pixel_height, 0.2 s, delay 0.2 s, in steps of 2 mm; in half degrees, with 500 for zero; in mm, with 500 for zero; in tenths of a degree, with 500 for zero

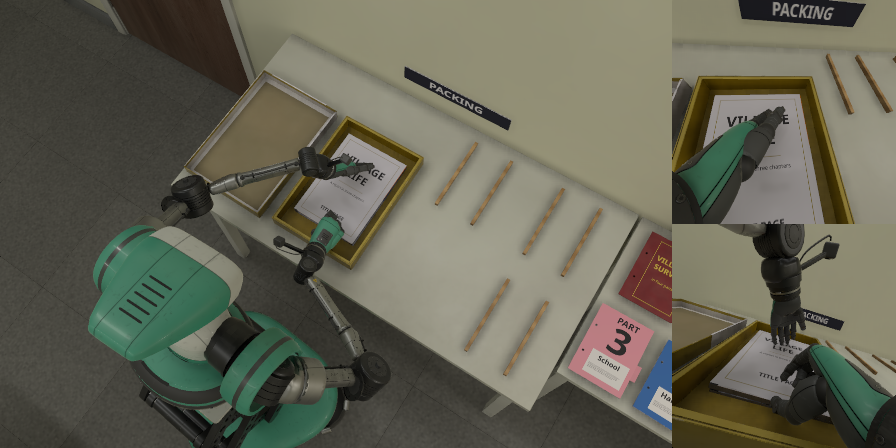R -170 1840 732, -5 83 56, 62 -41 67, 14, tips 15 26 124, 15 68 125, 6 43 74, -10 40 66, -21 39 59. L -67 1814 811, 40 75 -52, -36 -39 -85, 30, tips 56 -104 75, 27 -145 95, 5 -154 102, -17 -144 98, -40 -122 85. Base. Camera 2639, -7 93 36, 100 7 0

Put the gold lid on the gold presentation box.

R322220410498500500501t500500500i500500500m500500501r500500500l500500500 L358192411499500500499t500500500i500500500m500500500r497499497l500500500 B500500500
